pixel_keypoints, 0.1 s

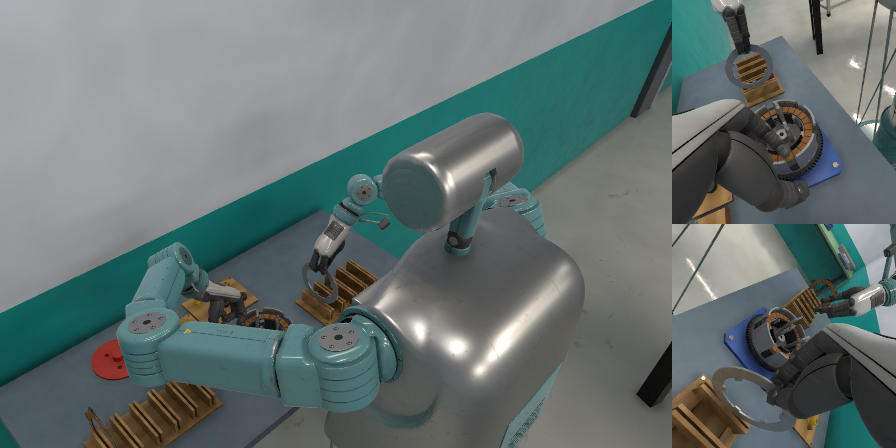R -31 109 1446, -21 69 69, -62 46 -64, 0, tips 15 41 124, 21 52 126, 5 52 124. L -231 236 1272, 9 95 29, -61 28 -74, 20, tips 15 -22 124, 15 -71 125, 7 -43 74. Base. Camera 1142, 9 -78 -62

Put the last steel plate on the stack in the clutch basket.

R498513487490553493484563489t504531483i497476487m500490495 L381591490376675480391665487t500499500i500501500m500500500
